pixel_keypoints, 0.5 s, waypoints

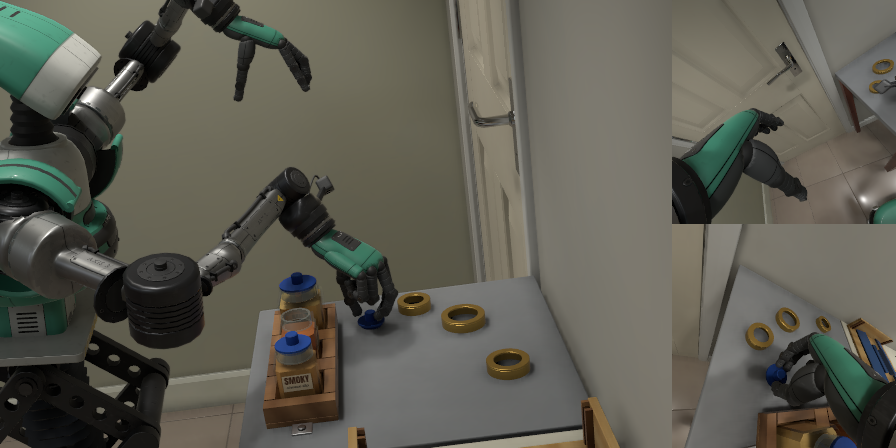R 49 130 1572, 13 92 36, 91 3 -42, 22, tips 15 28 125, 24 65 126, 7 66 125, -10 40 66, -22 39 60. L -112 -234 1783, 14 92 36, -99 16 -3, 96, tips 15 12 123, 21 -106 124, 4 -106 125, -13 -107 122, -28 -104 102. Base. Camera 1623, -14 -92 -36

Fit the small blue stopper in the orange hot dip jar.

R521521500525627498537628504t499509500i500491500m500491500r500500500l500501498 L424196500 B500500500
